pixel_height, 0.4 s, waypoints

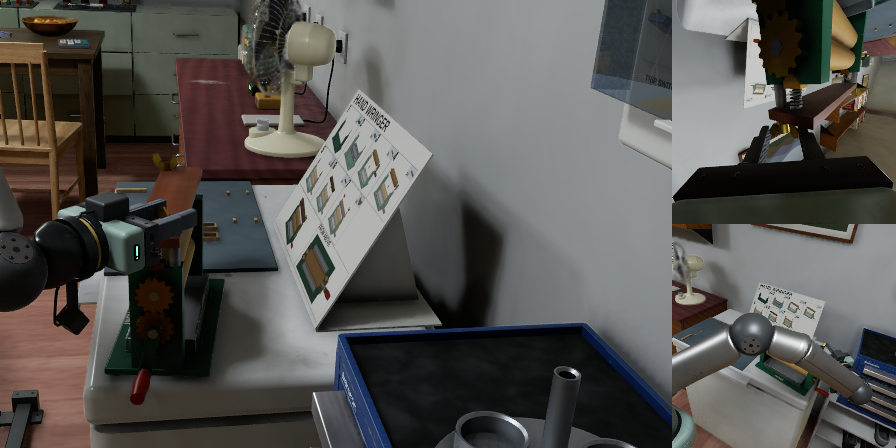R -175 345 908, 57 0 82, -82 1 57, 40. Base. Camera 563, 2 36 93, 100 -6 0

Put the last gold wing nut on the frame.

R171213219500500500515 B500500500
